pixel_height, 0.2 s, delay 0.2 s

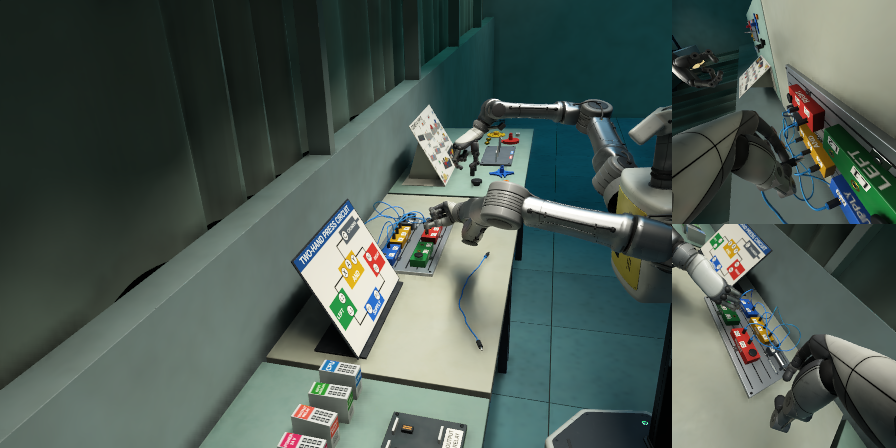R 431 685 2025, -1 100 0, -98 -1 -20, 12, tips 16 30 122, 18 71 124, 7 47 80, -11 43 72. L 236 781 1755, -88 39 26, -29 -1 -96, 0, tips 18 -40 122, 21 -60 124, 7 -48 70, -11 -46 62. Base. Camera 899, -3 40 92, 100 8 0

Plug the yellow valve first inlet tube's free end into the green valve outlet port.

R465167213i500499500m500500500r500500500 L421230090504507509500t502484493i501515492m499499498r500500499 B500500500
